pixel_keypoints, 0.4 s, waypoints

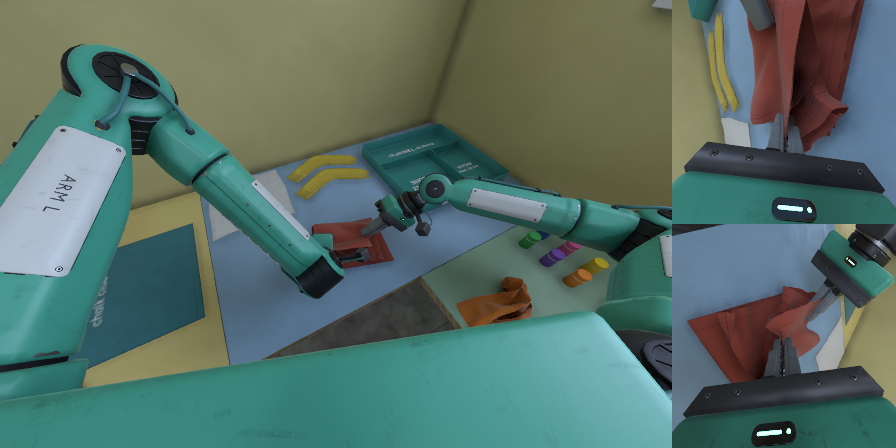R 85 24 625, -72 52 45, -67 -36 -65, 3. L -31 66 628, 0 -13 99, 2 99 13, 3. Base. Head -8 52. Camera 586, 0 -61 -79

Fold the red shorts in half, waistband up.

R569496508535526522528520517 L480561492487545492488537493 B500500500
